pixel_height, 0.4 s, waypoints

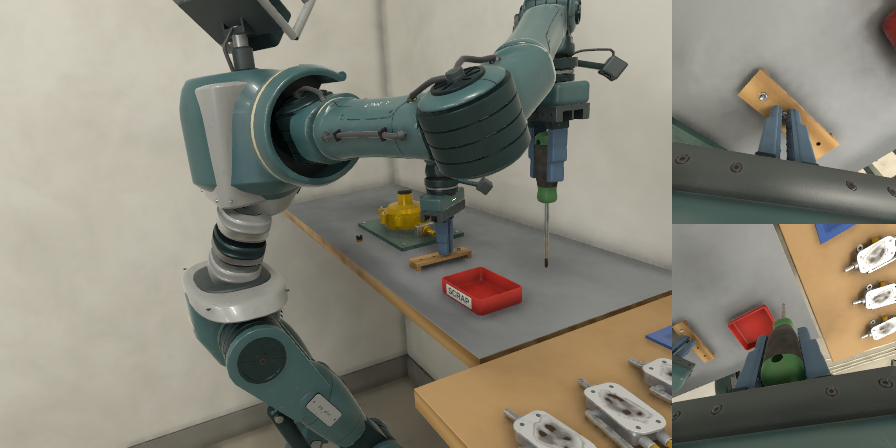R 286 151 652, -1 100 -2, 15 -2 -99, 32. L 192 351 912, 0 100 -1, -63 -1 -78, 8. Base. Camera 380, -3 29 96, 99 11 0

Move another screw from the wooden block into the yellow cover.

R545170230500500500468 L444236051500498500493 B500500500
